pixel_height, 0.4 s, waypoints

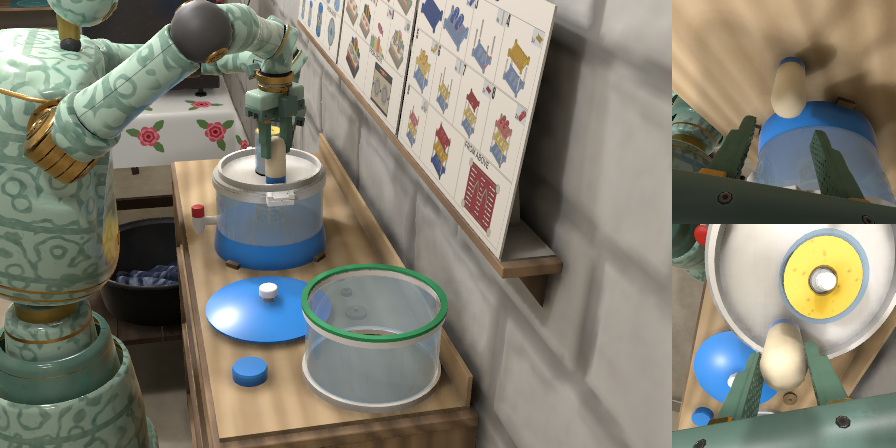R -105 597 1556, -1 100 0, 68 0 73, 39. L -130 708 1811, -16 94 -31, 89 0 -46, 53. Base. Camera 848, 1 44 90, 100 -2 0

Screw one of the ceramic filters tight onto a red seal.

R275148251500537500495 L271153140 B500500500
